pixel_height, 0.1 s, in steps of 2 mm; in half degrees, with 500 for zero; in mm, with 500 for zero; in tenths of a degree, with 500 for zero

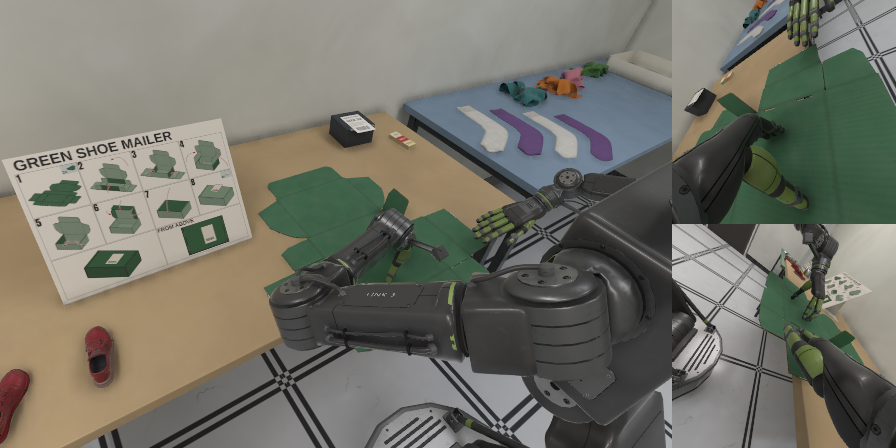R 554 720 797, -16 98 -6, -93 -17 -34, 30, tips 55 104 74, 27 144 97, 5 154 102, -17 145 98, -39 123 85. L 239 720 681, -1 100 0, -46 0 -89, 96, tips 16 12 123, 21 -102 125, 4 -106 125, -13 -107 122, -28 -104 102. Base. Camera 1516, 8 66 75, 99 -12 0

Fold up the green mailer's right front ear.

R513258385499499500500t500500500i500500500r499500500l499500500 L396266396497500501500t500500500i500496499m500497501 B500500500
